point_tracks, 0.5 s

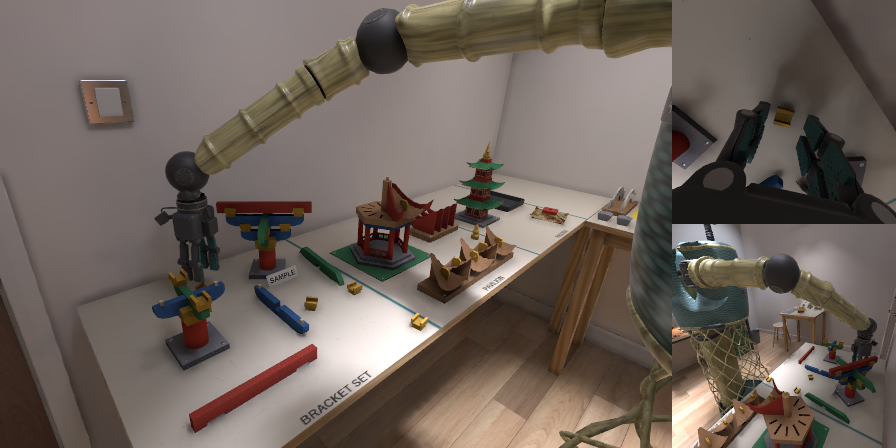R -318 103 860, -2 92 38, 28 -36 89, 47. Camera 502, 3 -92 -38
0: (193.7, 219.7, 0.815)
1: (191.3, 273.8, 0.831)
2: (208.5, 260.5, 0.890)

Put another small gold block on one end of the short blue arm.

0: (196.0, 234.7, 0.828)
1: (193.5, 287.6, 0.844)
2: (210.4, 273.6, 0.903)
